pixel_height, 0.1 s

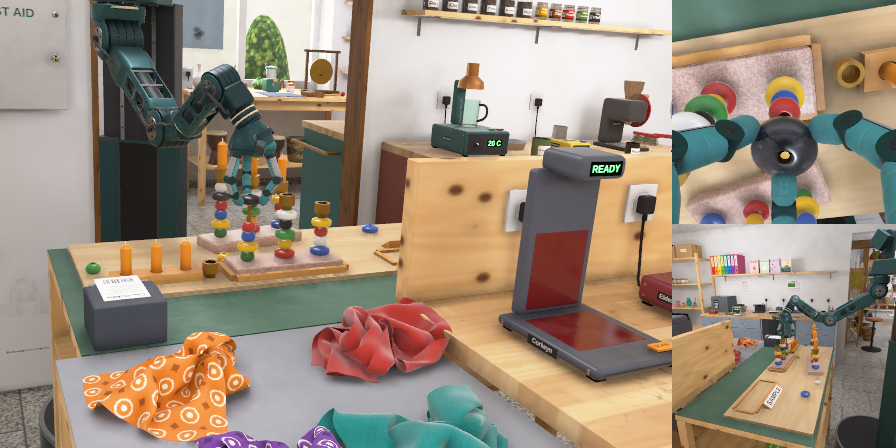R -159 347 1485, 0 100 0, -97 0 22, 38, tips 0 -27 152, 24 14 152, -24 14 152. Base. Camera 525, 2 26 97, 100 -6 0

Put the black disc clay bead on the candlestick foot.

R249209150500500500485t500516494i479488490m521488490 B500500500
